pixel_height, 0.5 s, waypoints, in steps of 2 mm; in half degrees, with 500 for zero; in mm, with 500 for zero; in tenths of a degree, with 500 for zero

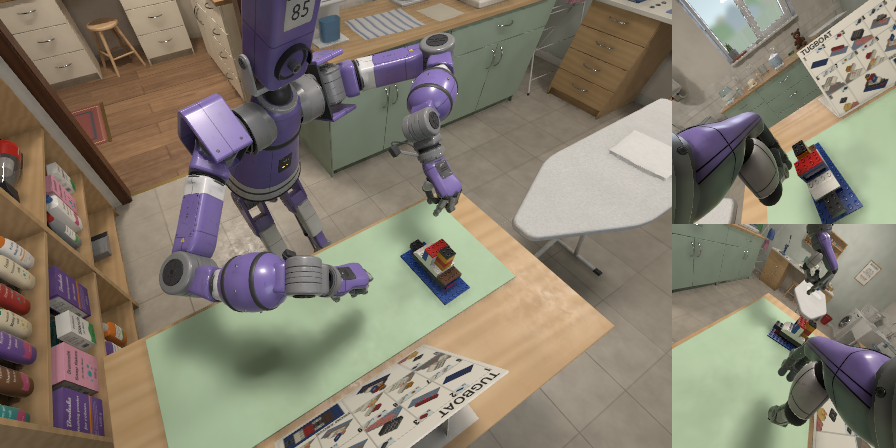R 6 728 363, 0 100 0, 86 0 51, 46, tips 15 16 125, 24 77 126, 6 77 125, -10 40 66. L 238 657 551, 4 99 -10, -54 10 83, 0, tips 21 -44 80, 17 -48 125, 6 -44 75, -10 -40 66. Base. Camera 1729, -3 79 62, 100 3 0

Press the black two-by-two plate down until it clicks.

R347291501499500500501t500500500i500500500m500499500r500500499 L429200540511500504500t500500500i500499501m500500500r500500500 B500500500
